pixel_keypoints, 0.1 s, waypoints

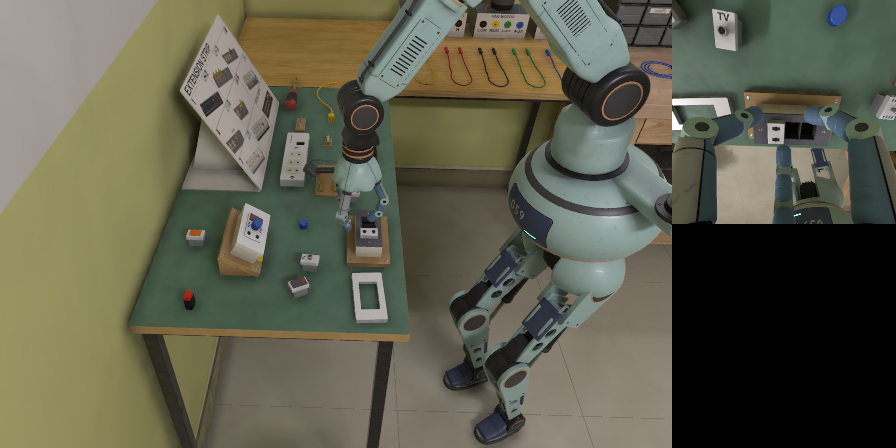R 39 -18 1135, -1 75 66, 48 -58 66, 49, tips 0 -33 147, 28 16 147, -29 16 147. Base. Camera 1628, 2 -75 -66

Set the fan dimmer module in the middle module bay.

R519383543519468538515439542t500500500i500500500m500500500 B500500500
